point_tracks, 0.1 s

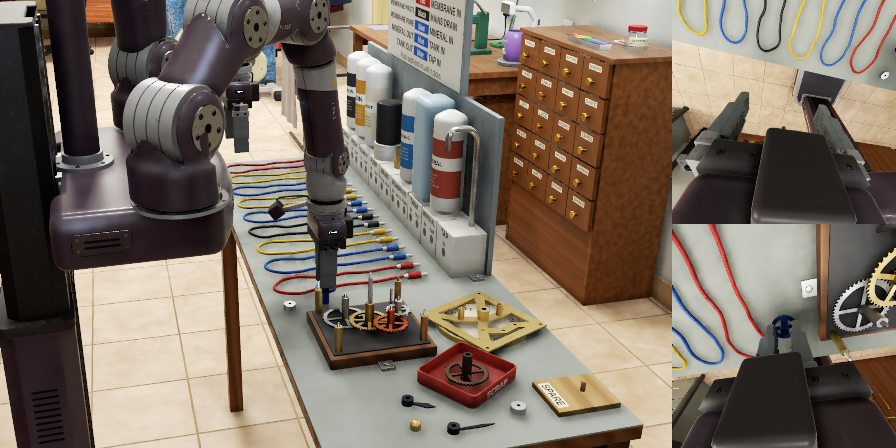R -18 96 1502, -1 93 37, 25 36 -90, 22. L -200 -171 1670, -1 93 37, 29 36 -89, 94. Base. Camera 711, 1 -93 -38
0: (325.3, 214.5, 1.457)
1: (322.2, 271.4, 1.521)
2: (327.8, 281.2, 1.483)
10: (233.6, 79.1, 1.626)
11: (241.0, 146.0, 1.620)
12: (230.9, 130.8, 1.721)
base: (0.000, 0.000, 0.000)

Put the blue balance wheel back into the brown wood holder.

0: (324.9, 218.4, 1.458)
1: (321.9, 274.9, 1.522)
2: (327.5, 284.8, 1.485)
10: (233.6, 79.1, 1.625)
11: (241.0, 146.1, 1.620)
12: (230.9, 130.8, 1.721)
